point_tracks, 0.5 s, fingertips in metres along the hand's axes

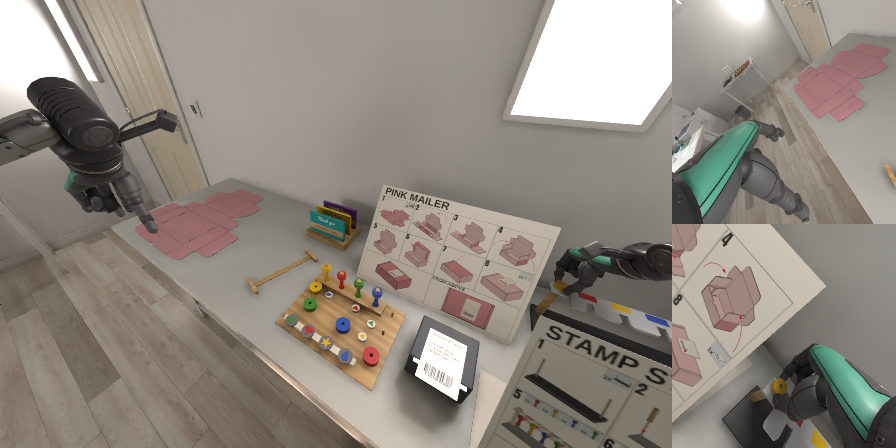R 547 145 550, 0 81 59, 22 -57 79, 8, tips 14 32 124, 16 65 125, 7 44 64, -10 41 57, -21 41 52. L -385 -12 444, 1 81 59, 84 31 -45, 96, tips 15 12 123, 24 -106 124, 6 -107 125, -10 -40 66, -21 -39 59. Base. Head 9 31. Camera 571, -1 -81 -58
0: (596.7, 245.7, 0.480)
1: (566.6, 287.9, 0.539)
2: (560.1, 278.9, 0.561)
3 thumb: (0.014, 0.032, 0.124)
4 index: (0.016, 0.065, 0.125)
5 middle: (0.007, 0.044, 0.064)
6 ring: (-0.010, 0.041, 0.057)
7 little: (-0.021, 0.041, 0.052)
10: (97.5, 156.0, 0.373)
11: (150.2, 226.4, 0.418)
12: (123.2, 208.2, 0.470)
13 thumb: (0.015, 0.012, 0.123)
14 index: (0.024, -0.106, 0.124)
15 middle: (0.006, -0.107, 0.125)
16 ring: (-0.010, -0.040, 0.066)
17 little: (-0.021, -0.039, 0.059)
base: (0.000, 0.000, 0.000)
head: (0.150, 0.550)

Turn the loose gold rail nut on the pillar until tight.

0: (596.7, 245.7, 0.479)
1: (561.5, 285.0, 0.546)
2: (564.3, 281.0, 0.555)
3 thumb: (0.017, 0.045, 0.120)
4 index: (0.018, 0.052, 0.121)
5 middle: (0.007, 0.044, 0.063)
6 ring: (-0.010, 0.042, 0.056)
7 little: (-0.021, 0.041, 0.051)
10: (97.3, 156.0, 0.373)
11: (150.1, 226.4, 0.418)
12: (123.1, 208.2, 0.470)
13 thumb: (0.016, 0.012, 0.123)
15 middle: (0.005, -0.106, 0.125)
head: (0.148, 0.550)
